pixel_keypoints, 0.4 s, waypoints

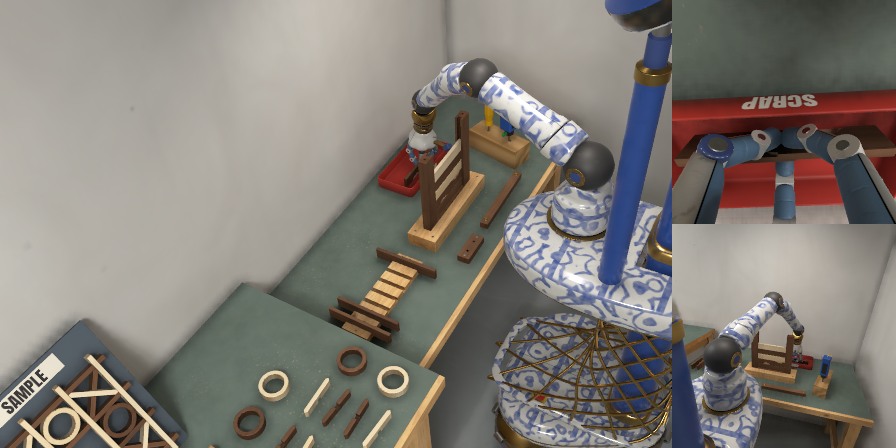R 276 -193 2107, 6 67 74, -92 32 -21, 7, tips 0 -11 145, 8 1 143, -13 9 146. Base. Camera 1395, -15 -71 -69

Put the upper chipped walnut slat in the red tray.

R585370503587412503581413504t500502499i497501499m504496498 B500500500
